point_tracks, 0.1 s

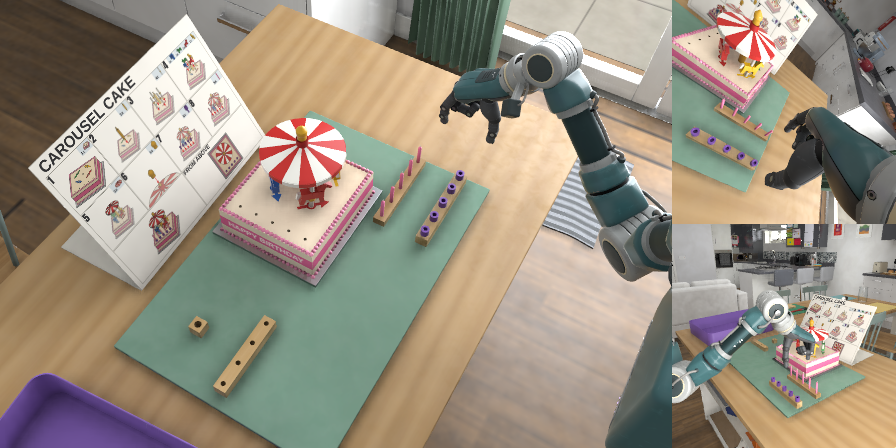R 235 -172 1277, 1 57 82, -86 -42 30, 50, tips 15 3 125, 15 92 126, 6 44 74, -10 40 66, -21 39 60. Base. Camera 1143, 0 -57 -82
0: (477.0, 76.5, 1.179)
1: (484.8, 133.8, 1.267)
2: (448.9, 118.8, 1.288)
3: (0.015, 0.003, 0.125)
4: (0.015, 0.092, 0.126)
5: (0.006, 0.044, 0.074)
6: (-0.010, 0.040, 0.066)
7: (-0.021, 0.039, 0.060)
base: (0.000, 0.000, 0.000)

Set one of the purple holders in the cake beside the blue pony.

0: (474.2, 99.5, 1.223)
1: (479.0, 152.0, 1.313)
2: (449.9, 139.5, 1.331)
3: (0.015, 0.012, 0.124)
4: (0.015, 0.082, 0.125)
5: (0.006, 0.044, 0.075)
